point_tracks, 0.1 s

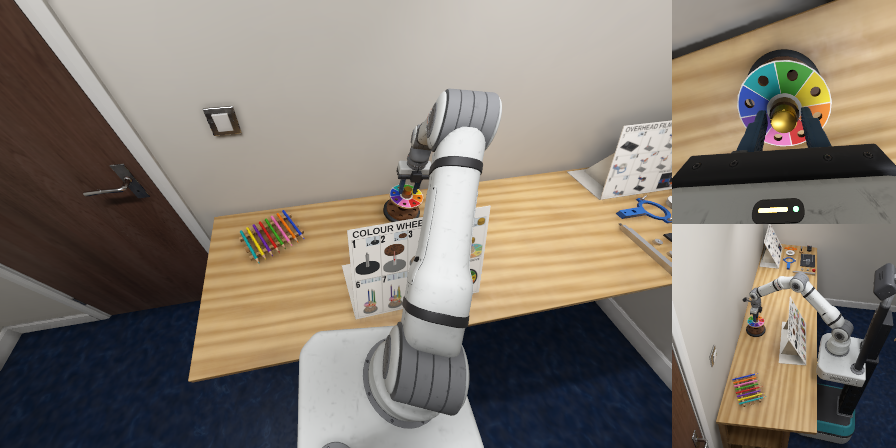R 274 -129 942, 0 62 78, 100 2 -1, 42. Base. Camera 784, 0 -62 -78
0: (415.0, 163.6, 0.848)
1: (398.7, 189.0, 0.943)
2: (415.1, 189.2, 0.942)
base: (0.000, 0.000, 0.000)

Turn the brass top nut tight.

0: (415.0, 163.4, 0.848)
1: (399.2, 190.0, 0.938)
2: (414.7, 187.9, 0.946)
